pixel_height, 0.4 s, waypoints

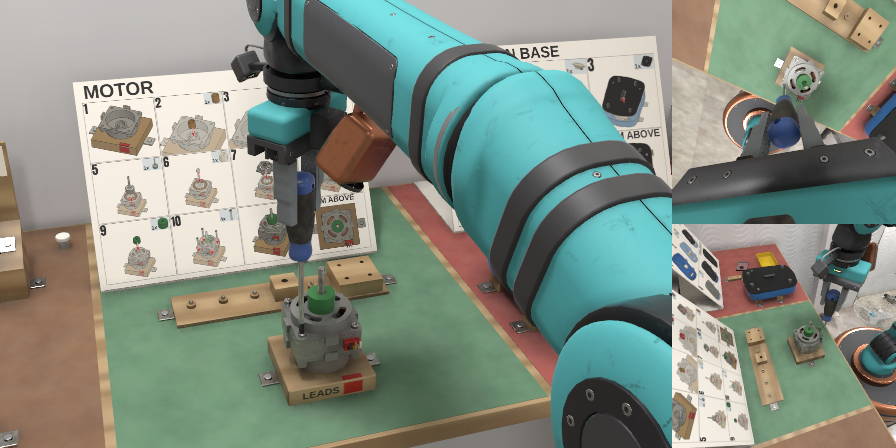R -31 400 755, 0 100 0, 55 0 84, 33. Camera 655, 1 49 87, 100 -2 0

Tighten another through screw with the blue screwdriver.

R297206256499382500468
